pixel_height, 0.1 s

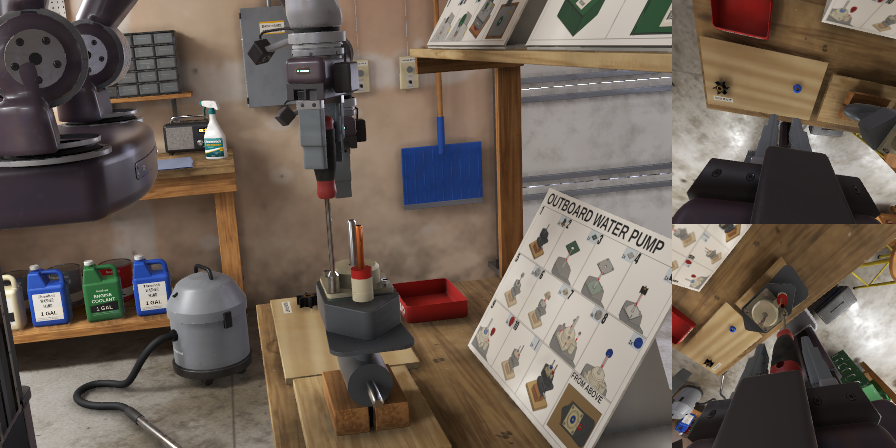R -25 144 985, -1 100 0, -36 0 -93, 48. L -8 250 1305, 0 100 0, 14 0 -99, 19. Base. Camera 533, -2 23 97, 100 7 0

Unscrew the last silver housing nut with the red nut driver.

R323154389499557499500 L340188284500500500500 B500500500
